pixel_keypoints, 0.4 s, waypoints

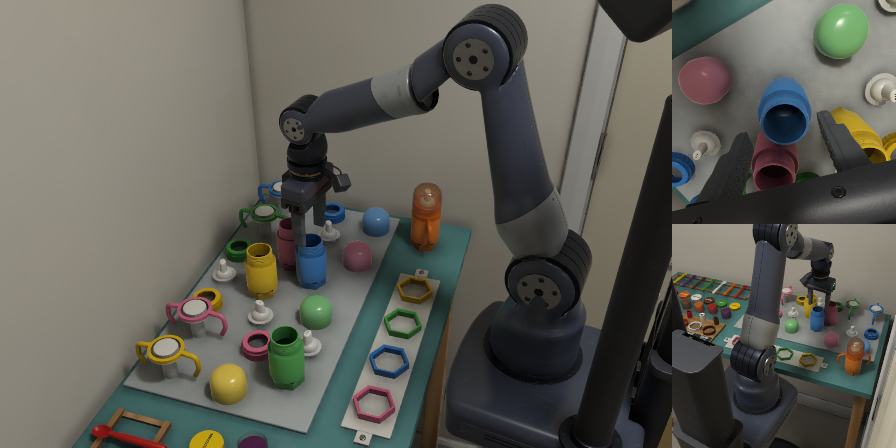R -48 10 1285, 1 82 58, -47 51 -72, 61. Base. Camera 883, -1 -82 -58

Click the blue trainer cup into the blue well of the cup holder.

R471447515 B500500500
